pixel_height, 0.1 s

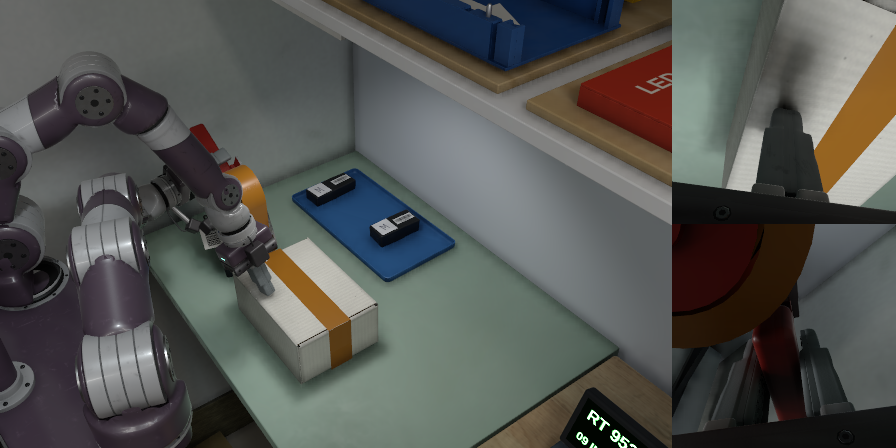R -270 793 1226, 74 -8 67, -28 86 42, 26. L -170 908 963, 27 96 -5, 72 -16 68, 0. Base. Camera 1027, -3 62 78, 100 4 0

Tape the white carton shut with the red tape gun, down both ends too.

R221160230499500499490 L265289113500500500500 B500500500
